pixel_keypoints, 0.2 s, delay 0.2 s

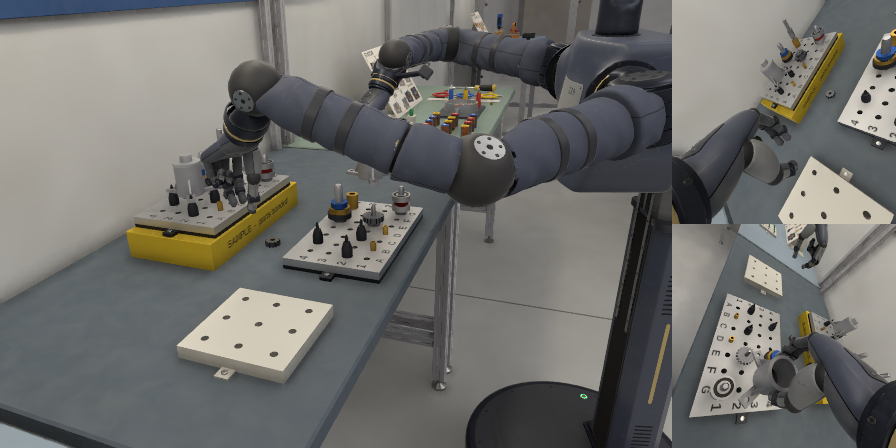R 76 -159 1201, 5 91 40, -72 31 -62, 49, tips 15 15 124, 25 79 125, 7 78 125, -10 42 56, -22 42 51. L -150 -38 884, 4 92 40, 61 29 -74, 31, tips 15 -23 124, 24 -69 125, 6 -70 125, -10 -40 66, -22 -39 59. Base. Camera 504, -4 -92 -40

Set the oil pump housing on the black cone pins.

R518307417528391418511401421t502529493i498483497m500485496r500499501l500500500 L400357500t500500500m500500500r500500499l500500500 B500500500
